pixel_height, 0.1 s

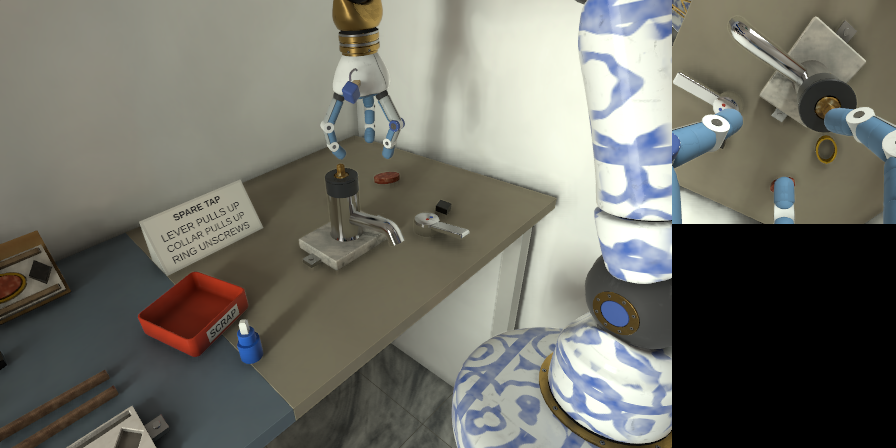R 24 283 690, 1 100 1, -74 0 67, 71, tips 0 -44 146, 38 22 146, -37 22 147. Base. Camera 473, -5 53 84, 100 9 0

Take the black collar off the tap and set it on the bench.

R343150185500521500499t500500500i500500500m500500500 B500500500
